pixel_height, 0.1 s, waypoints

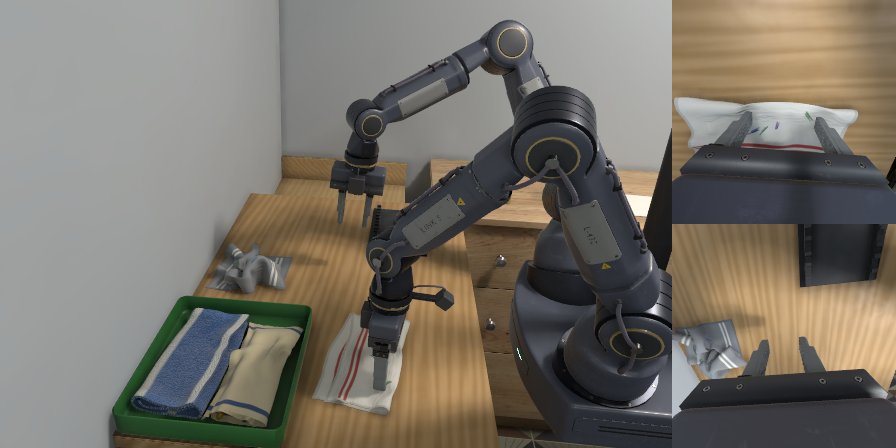R 49 586 1173, -8 100 1, 99 8 -13, 42. L 99 687 821, 0 100 0, -25 0 -97, 90. Base. Camera 706, 1 46 89, 100 -2 0

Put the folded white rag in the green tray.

R352218119 L383358028500499499493 B500500500
